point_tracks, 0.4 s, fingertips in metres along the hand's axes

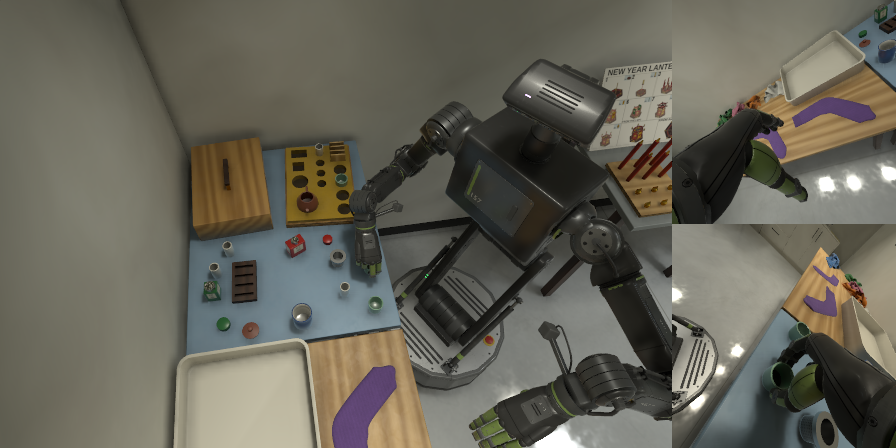R 110 127 1347, 0 55 84, 17 82 -54, 37, tips 15 19 124, 23 71 125, 6 72 125, -9 40 60, -21 39 55. L 318 369 825, 1 55 84, 94 -30 18, 96, tips 15 12 123, 21 -106 124, 4 -106 125, -13 -107 122, -28 -104 102. Base. Camera 1236, 0 -54 -84
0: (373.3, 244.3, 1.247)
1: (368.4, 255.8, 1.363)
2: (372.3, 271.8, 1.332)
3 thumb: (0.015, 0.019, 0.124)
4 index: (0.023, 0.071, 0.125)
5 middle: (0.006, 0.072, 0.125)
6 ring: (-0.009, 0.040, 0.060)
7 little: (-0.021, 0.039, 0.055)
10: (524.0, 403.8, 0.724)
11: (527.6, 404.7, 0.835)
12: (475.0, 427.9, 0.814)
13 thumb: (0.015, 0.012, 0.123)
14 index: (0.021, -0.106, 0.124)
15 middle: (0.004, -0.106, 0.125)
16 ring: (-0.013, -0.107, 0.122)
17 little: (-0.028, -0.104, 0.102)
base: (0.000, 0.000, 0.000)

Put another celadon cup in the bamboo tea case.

0: (373.3, 239.2, 1.232)
1: (368.5, 253.3, 1.344)
2: (371.5, 265.3, 1.321)
3 thumb: (0.016, 0.034, 0.122)
4 index: (0.022, 0.064, 0.124)
5 middle: (0.006, 0.064, 0.123)
6 ring: (-0.010, 0.041, 0.057)
7 little: (-0.021, 0.040, 0.052)
10: (524.0, 403.9, 0.724)
11: (527.6, 404.9, 0.835)
12: (475.0, 428.0, 0.814)
